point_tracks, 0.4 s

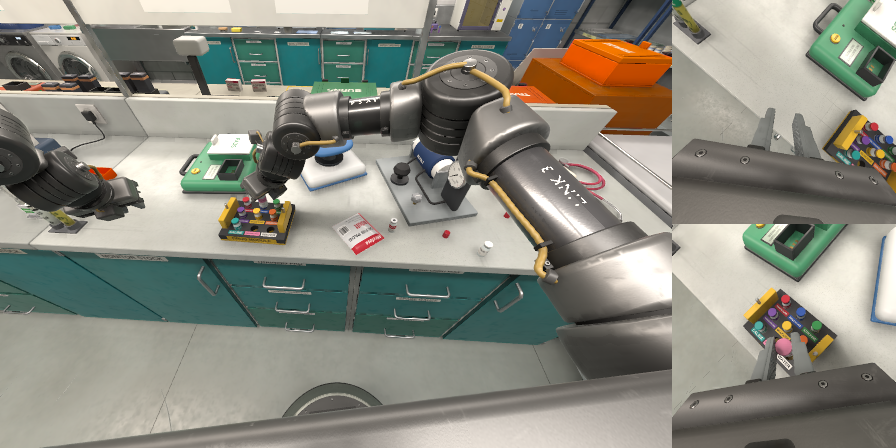R -199 -83 613, -48 21 85, 65 -58 50, 21. L -495 -43 568, -26 11 96, 90 -33 28, 26. Base. Camera 578, 0 -65 -76
0: (270.0, 173.6, 0.511)
1: (252.4, 195.3, 0.603)
2: (265.0, 187.4, 0.623)
10: (94.4, 193.6, 0.453)
11: (140.9, 202.3, 0.575)
12: (119.3, 208.1, 0.562)
base: (0.000, 0.000, 0.000)

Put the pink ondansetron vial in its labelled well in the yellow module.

0: (254.5, 185.6, 0.539)
1: (238.8, 205.7, 0.628)
2: (248.7, 198.3, 0.647)
10: (94.3, 193.6, 0.453)
11: (140.9, 202.4, 0.575)
12: (119.2, 208.2, 0.562)
